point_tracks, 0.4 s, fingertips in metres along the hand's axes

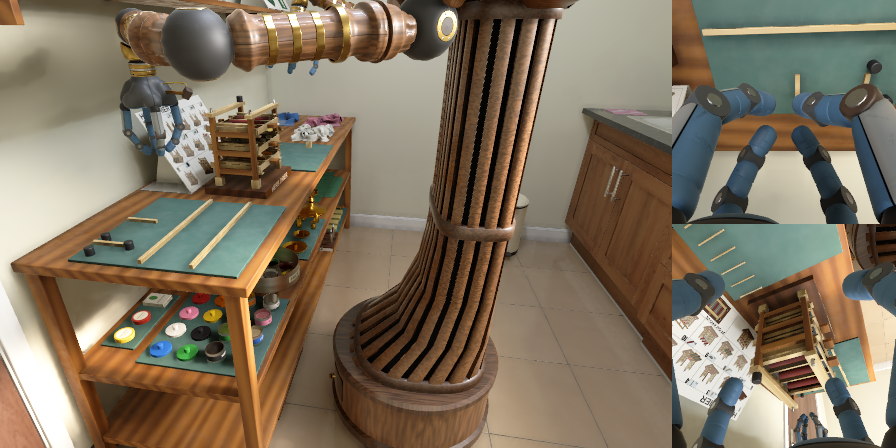R -171 -606 1518, -15 96 23, 18 25 -95, 140, tips 0 -80 179, 79 0 179, 0 79 179, -79 0 179. L -471 -204 1040, -3 88 47, 55 41 -73, 29, tips 0 24 179, 25 0 179, 0 -24 179, -24 0 179. Base. Camera 1302, 0 -90 -44
0: (294.5, 32.8, 1.490)
1: (289.3, 68.6, 1.594)
2: (292.2, 63.4, 1.442)
3 thumb: (0.000, -0.080, 0.179)
4 index: (0.079, 0.000, 0.179)
5 middle: (0.000, 0.079, 0.179)
6 ring: (-0.079, 0.000, 0.179)
10: (148.0, 99.3, 0.983)
11: (159.2, 148.5, 1.022)
12: (155.0, 143.6, 1.058)
13 thumb: (0.000, 0.024, 0.179)
14 index: (0.025, 0.000, 0.179)
15 middle: (0.000, -0.024, 0.179)
16 ring: (-0.024, 0.000, 0.179)
base: (0.000, 0.000, 0.000)

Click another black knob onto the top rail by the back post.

0: (294.4, 32.7, 1.490)
1: (289.2, 68.5, 1.594)
2: (292.1, 63.3, 1.442)
5 middle: (0.000, 0.080, 0.179)
10: (120.2, 124.4, 0.931)
11: (132.7, 175.5, 0.967)
12: (129.4, 169.7, 1.003)
14 index: (0.025, 0.000, 0.178)
16 ring: (-0.025, 0.000, 0.179)
